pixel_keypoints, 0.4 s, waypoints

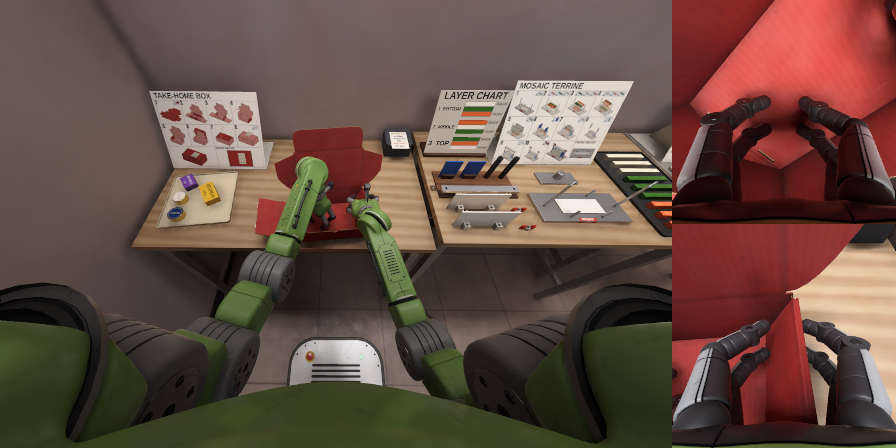R 93 -86 850, -4 -35 94, 100 -4 3, 32, tips 19 -22 147, 18 26 147, -18 26 147, -18 -25 146. L -60 -14 846, 4 53 85, 80 50 -34, 30, tips 19 23 146, 18 -23 146, -18 -22 146, -18 23 146. Base. Head 0 57. Camera 723, 0 -54 -84

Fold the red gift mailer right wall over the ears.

R531479506520465505530465505t500508500i500501500m500501500r500499501 L480466506489501503477489508t500499500i500500500m500499501r500500500 B500500500
